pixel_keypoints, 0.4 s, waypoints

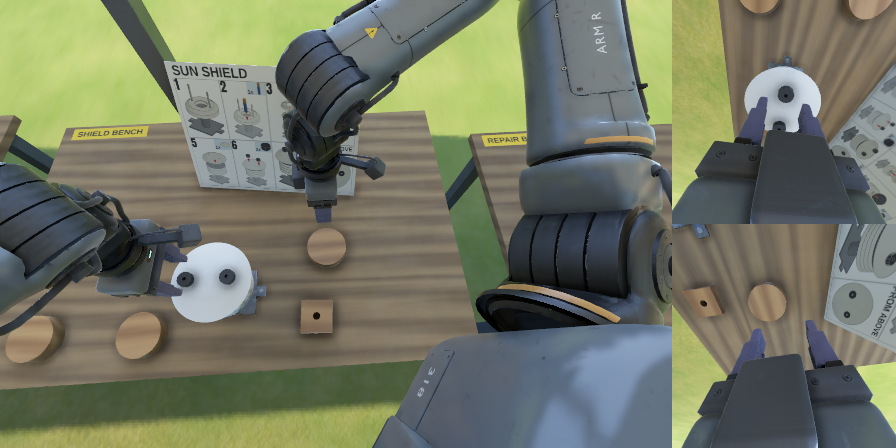R -26 -44 562, 0 39 92, -6 -92 39, 60. L -270 84 473, 0 39 92, -5 -92 39, 46. Camera 683, 0 -39 -92

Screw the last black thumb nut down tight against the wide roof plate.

R483413499 L285555328341545383343633358
